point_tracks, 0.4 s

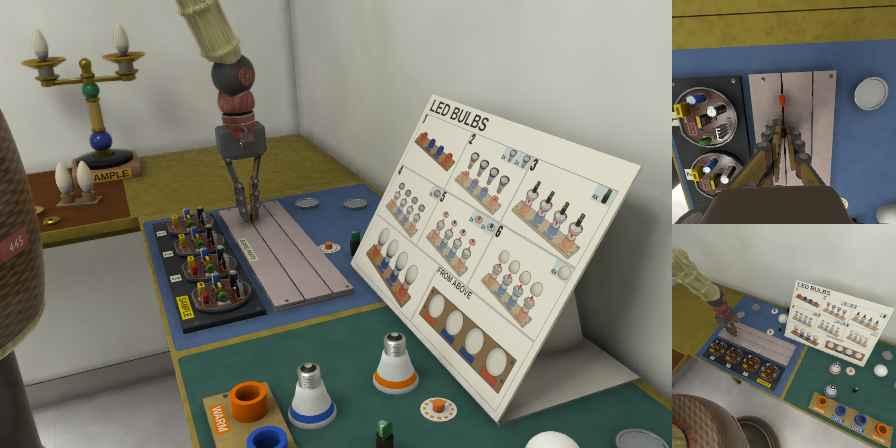R -179 -29 1307, 6 92 39, 93 -19 30, 8. Base. Camera 1286, -6 -92 -39
0: (241.7, 153.2, 1.261)
1: (241.8, 210.3, 1.303)
2: (254.9, 207.9, 1.311)
base: (0.000, 0.000, 0.000)

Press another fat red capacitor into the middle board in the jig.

0: (241.4, 149.4, 1.258)
1: (243.3, 206.4, 1.301)
2: (252.8, 204.6, 1.307)
